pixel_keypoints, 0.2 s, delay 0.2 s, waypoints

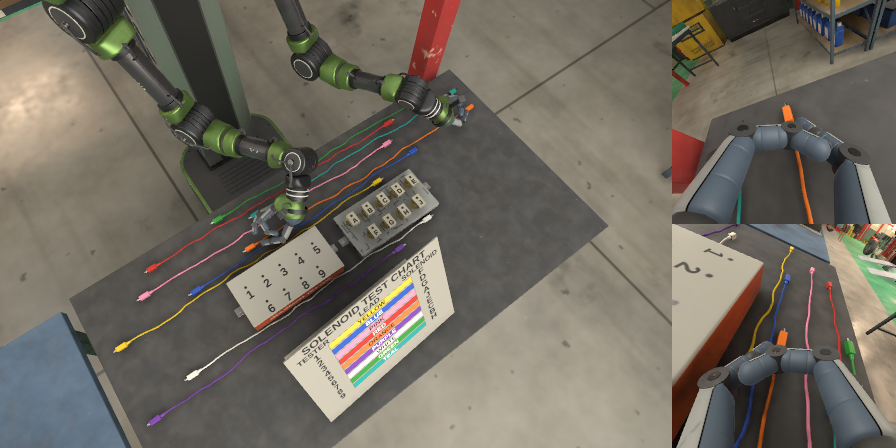R -206 33 1189, -72 65 24, -69 -71 -14, 1, tips 0 -19 146, 12 -21 98, -12 18 147. L 395 -366 1358, 71 -30 64, 35 93 4, 0, tips 0 19 146, 12 22 98, -12 -18 146. Base. Camera 1979, 1 -38 -93

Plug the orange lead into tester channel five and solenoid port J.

R448483505421531505414520504t500500500i500500501m500501500 L607332512629330511626320511t500500500i500500499m500499500 B500500500
